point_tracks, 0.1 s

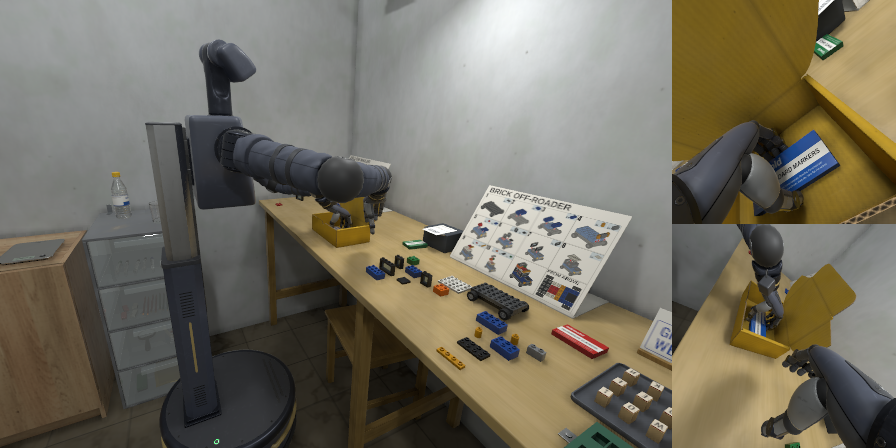R 120 1 1088, 6 91 40, -4 -40 91, 84, tips 15 -3 125, 21 96 126, 3 96 125, -13 97 122, -27 95 107. L 22 36 1338, -3 95 32, -89 13 -45, 56, tips 14 -4 124, 20 -75 125, 4 -75 125, -13 -74 121, -28 -70 109. Base. Camera 477, 3 -95 -32
0: (368.6, 190.7, 1.040)
1: (371.5, 229.5, 1.041)
2: (367.2, 217.6, 1.135)
3: (0.015, -0.003, 0.125)
4: (0.021, 0.096, 0.126)
5: (0.003, 0.096, 0.125)
6: (-0.013, 0.097, 0.122)
7: (-0.027, 0.095, 0.107)
10: (341.0, 204.5, 1.300)
11: (332.3, 232.6, 1.321)
12: (347.7, 230.2, 1.355)
13: (0.014, -0.004, 0.124)
14: (0.020, -0.075, 0.125)
15: (0.004, -0.075, 0.125)
16: (-0.013, -0.074, 0.121)
17: (-0.028, -0.070, 0.109)
base: (0.000, 0.000, 0.000)

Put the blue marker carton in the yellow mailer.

0: (376.1, 192.0, 1.046)
1: (382.0, 230.3, 1.046)
2: (375.1, 218.7, 1.141)
5: (0.004, 0.096, 0.125)
7: (-0.028, 0.097, 0.106)
10: (341.3, 199.3, 1.294)
11: (331.7, 227.7, 1.314)
12: (348.6, 225.3, 1.351)
13: (0.014, -0.001, 0.124)
14: (0.020, -0.080, 0.125)
15: (0.004, -0.080, 0.125)
16: (-0.013, -0.080, 0.121)
17: (-0.028, -0.076, 0.109)
